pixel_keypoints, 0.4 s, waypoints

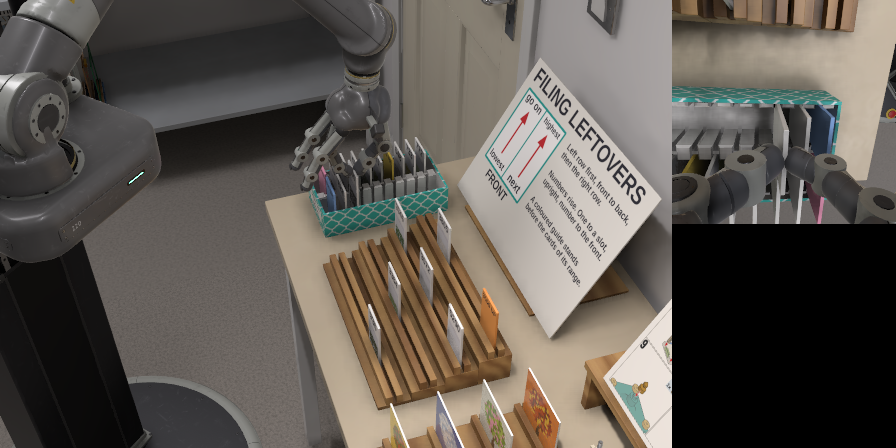R 32 -106 1669, -6 76 64, -96 13 -24, 0, tips 0 -12 175, 30 95 176, 0 10 177, -30 100 174. Base. Camera 1946, -5 -74 -67

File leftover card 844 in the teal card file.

R524346511523427510512428510t500508497i500500500m500487495r500500500 B500500500
